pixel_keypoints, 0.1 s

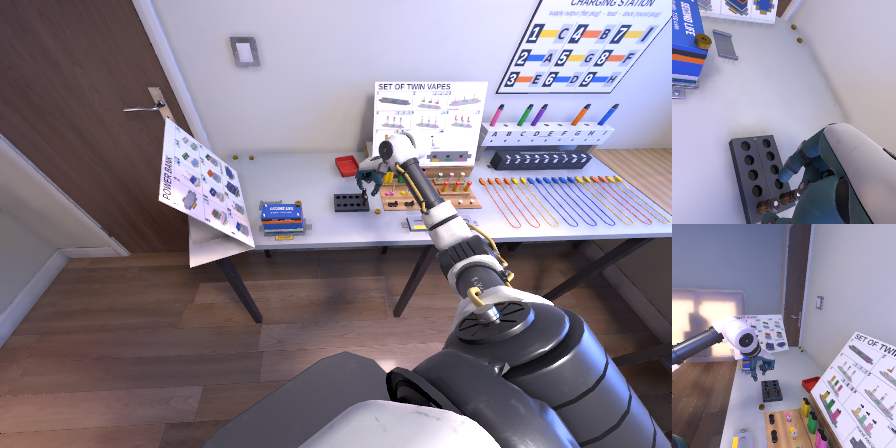R 102 -113 799, -1 66 76, -75 -50 43, 19, tips 15 23 124, 15 70 125, 6 43 74, -10 40 66, -21 39 60. Base. Head -32 47. Camera 646, 2 -66 -75

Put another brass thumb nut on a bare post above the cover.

R547401512547451511533443510t500500500i500500500m500500500r500500499l500500500 B500500500 E500500
